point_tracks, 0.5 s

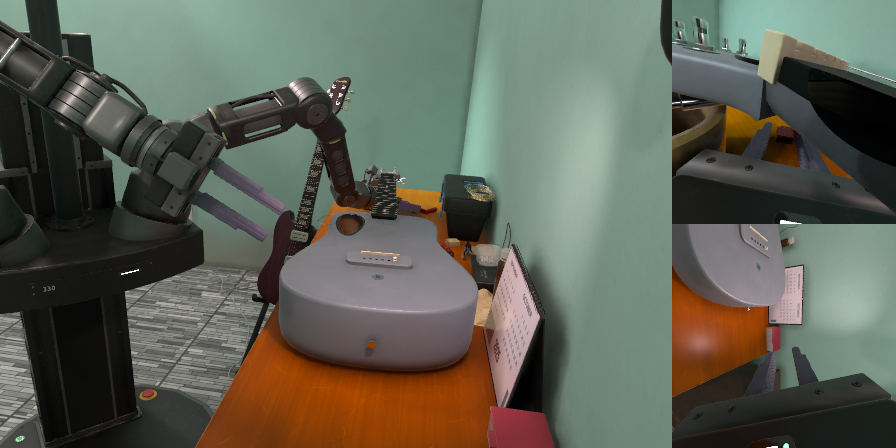R -89 -6 674, 84 53 8, 54 -83 -15, 30. L 229 -53 1615, 79 14 60, 56 25 -79, 42. Camera 1265, 4 -94 -34
0: (184.5, 167.2, 0.664)
1: (255.6, 234.1, 0.677)
2: (275.8, 201.9, 0.670)
10: (380.9, 199.4, 1.543)
11: (416.5, 208.2, 1.590)
12: (403.1, 203.6, 1.639)

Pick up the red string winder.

0: (184.4, 167.3, 0.664)
1: (255.5, 234.1, 0.677)
2: (275.7, 201.9, 0.670)
10: (380.9, 199.7, 1.543)
11: (411.9, 206.9, 1.607)
12: (407.6, 205.3, 1.623)
